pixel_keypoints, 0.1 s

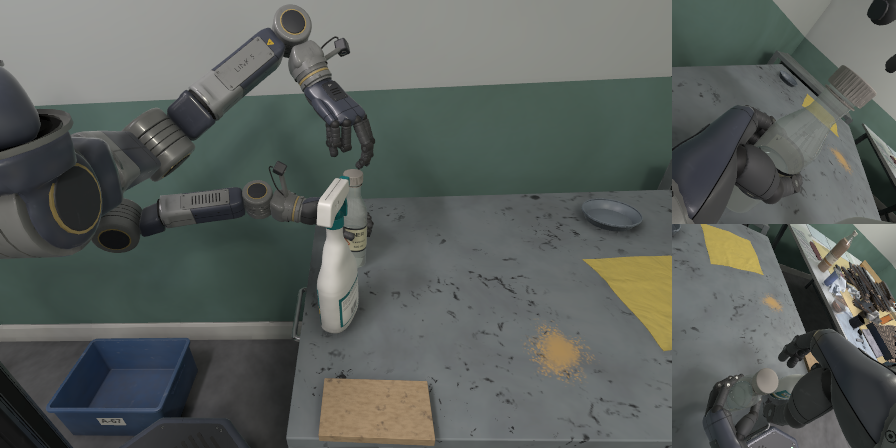R 23 -131 738, 5 83 56, 71 36 -60, 58, tips 15 10 125, 24 84 126, 6 83 125, -10 40 66, -22 39 60. L 49 12 815, 65 59 -48, -75 40 -52, 36, tips 16 -18 123, 21 -68 125, 4 -70 125, -12 -74 121, -28 -87 109. Camera 560, -5 -83 -56

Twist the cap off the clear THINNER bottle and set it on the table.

R512320515500405511528421517t500502500i500498500m500498500r500500499l500500500 L486460500516513505530502496t501470492i499519494m501511496r500506499l500500500
